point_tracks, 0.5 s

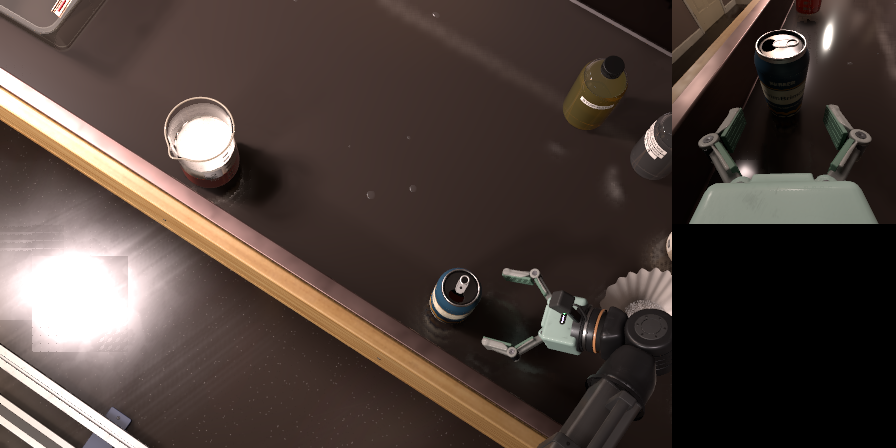R 234 124 1366, -86 -16 48, 33 -90 28, 96. Camera 1412, 1 -29 -96
0: (573.0, 324.4, 1.308)
1: (482.2, 343.7, 1.350)
2: (504.0, 271.0, 1.382)

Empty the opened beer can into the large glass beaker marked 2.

0: (526.4, 314.3, 1.341)
1: (439.1, 333.4, 1.383)
2: (461.5, 262.6, 1.415)
